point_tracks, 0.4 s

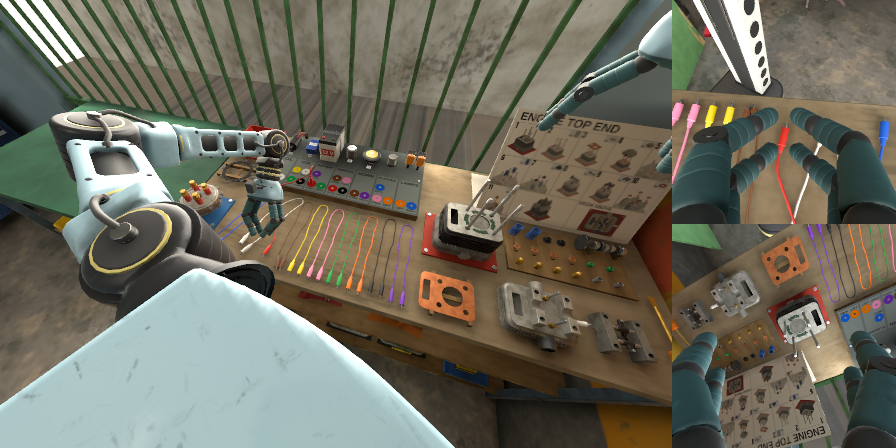R 355 -118 300, 0 59 81, -74 -55 40, 112, tips 19 -66 131, 19 66 131, -19 66 131, -19 -66 131. L -195 17 603, -16 98 15, -97 -18 13, 9, tips 19 13 131, 19 -13 131, -19 -13 131, -19 13 131. Base. Head 43 54. Camera 1401, 0 -59 -81
0: (735.8, 9.9, 0.203)
1: (673.3, 154.3, 0.274)
2: (550.5, 114.9, 0.326)
3: (0.019, -0.066, 0.131)
4: (0.019, 0.066, 0.131)
5: (-0.019, 0.066, 0.131)
6: (-0.019, -0.066, 0.131)
10: (266.0, 183.8, 0.585)
11: (255.7, 228.5, 0.605)
12: (266.1, 230.5, 0.601)
13: (0.019, 0.013, 0.131)
14: (0.019, -0.013, 0.131)
15: (-0.019, -0.013, 0.131)
16: (-0.019, 0.013, 0.131)
base: (0.000, 0.000, 0.000)
head: (0.744, 0.938)

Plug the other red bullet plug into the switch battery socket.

0: (735.9, 10.0, 0.203)
1: (673.5, 154.5, 0.273)
2: (550.6, 115.1, 0.326)
10: (270.4, 182.9, 0.615)
11: (257.8, 226.3, 0.614)
12: (268.3, 228.0, 0.610)
16: (-0.019, 0.014, 0.131)
